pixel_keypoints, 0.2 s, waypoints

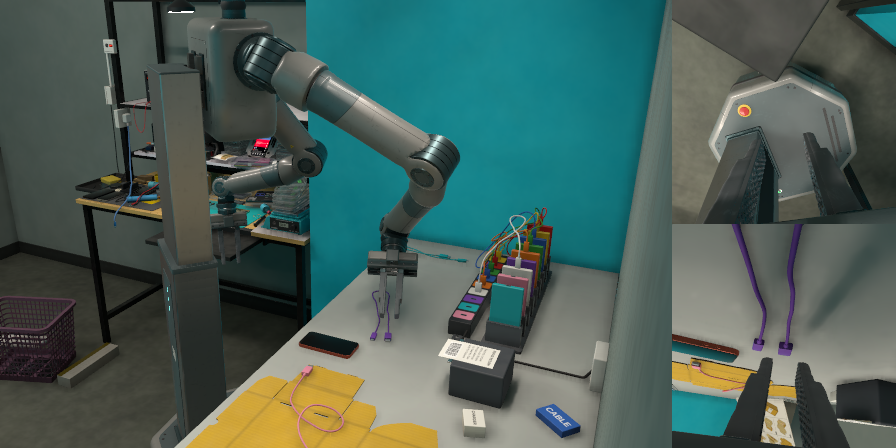R 132 218 1539, -11 81 -58, 99 4 -13, 25. L -367 127 2173, 6 99 12, 97 -9 24, 40. Base. Camera 1605, 0 -94 -35

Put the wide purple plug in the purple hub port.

R553586484542649483560650484 L392502500
